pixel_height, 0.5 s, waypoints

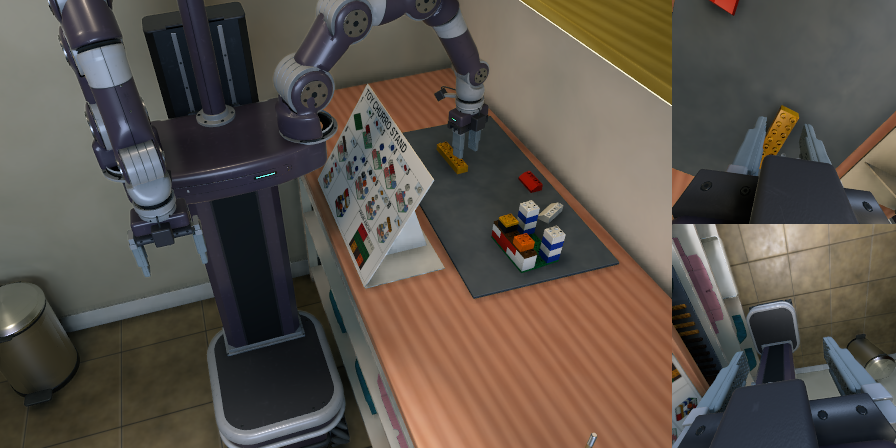R -343 751 766, 0 100 0, -96 0 -27, 94. L 290 894 1288, 2 100 -2, -83 1 -56, 43. Base. Camera 975, -4 66 75, 100 6 0

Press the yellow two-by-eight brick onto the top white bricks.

R174260224 L451144054502535501500 B500500500
